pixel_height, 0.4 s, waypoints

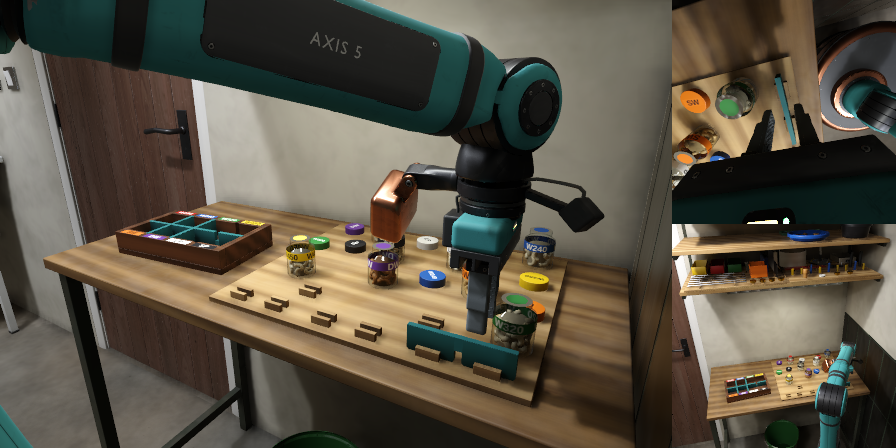R 156 250 425, 0 100 0, -53 0 -85, 29. Camera 331, -1 31 95, 100 2 0

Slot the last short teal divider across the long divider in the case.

R478347038500500500500
